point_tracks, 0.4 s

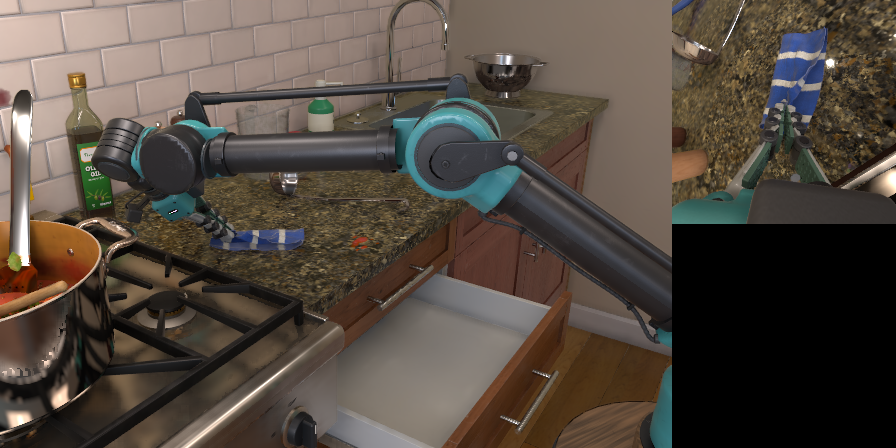R -201 11 1182, 46 48 75, 9 81 -58, 2. Camera 1414, 0 -92 -39
0: (179.5, 195.0, 1.093)
1: (222.5, 224.2, 1.188)
2: (222.5, 234.0, 1.176)

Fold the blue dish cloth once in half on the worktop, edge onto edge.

0: (179.8, 193.9, 1.094)
1: (222.7, 219.5, 1.194)
2: (222.6, 236.7, 1.173)
